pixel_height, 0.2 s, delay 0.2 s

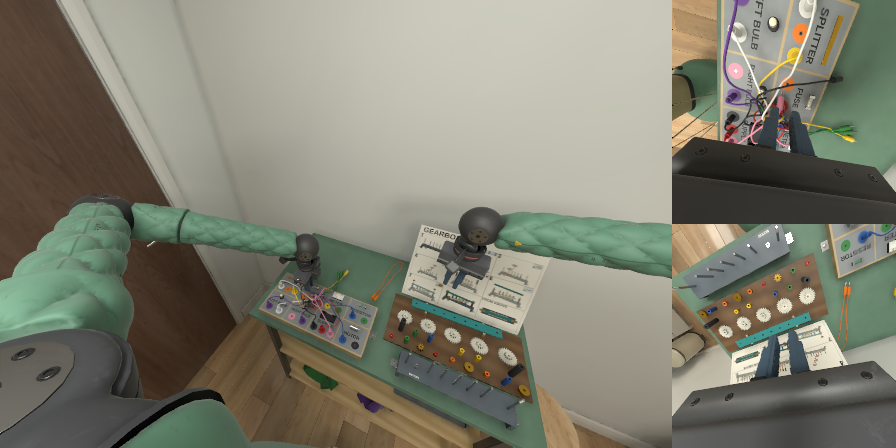R 329 534 394, 0 100 1, -82 0 57, 14. L -104 715 511, -3 100 2, 40 -1 92, 16. Camera 831, 0 63 78, 100 0 0

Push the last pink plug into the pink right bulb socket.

R450281296500500500500 L308288079498502497500
